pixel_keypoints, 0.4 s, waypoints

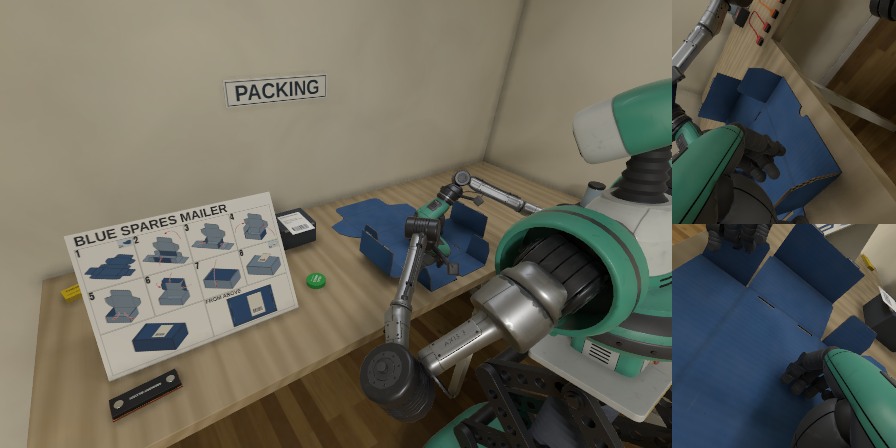R 299 52 1159, -4 85 53, -89 21 -41, 74, tips 15 1 124, 21 92 125, 4 88 124, -12 92 122, -28 93 108. L 240 120 950, -22 64 73, -84 26 -48, 57, tips 15 -17 124, 21 -100 126, 4 -78 125, -12 -82 122, -28 -104 102. Base. Camera 1456, 3 -85 -52

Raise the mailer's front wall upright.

R595482511598525508579534512t500504501i500498501m500502501r500500500 L605528507577574508595562504t500498500i500496498m500508500r500508500l500500500 B500500499
